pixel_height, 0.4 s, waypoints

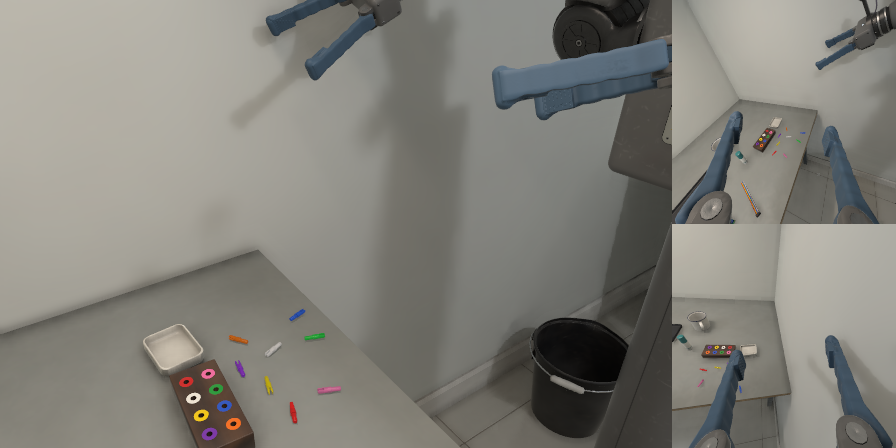R -63 169 843, -83 46 -31, -47 -28 84, 124. L 179 146 501, -82 36 44, 55 33 77, 124. Camera 566, 0 49 87, 100 0 0

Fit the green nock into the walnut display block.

R291060379514479500449 L575111420500500500500
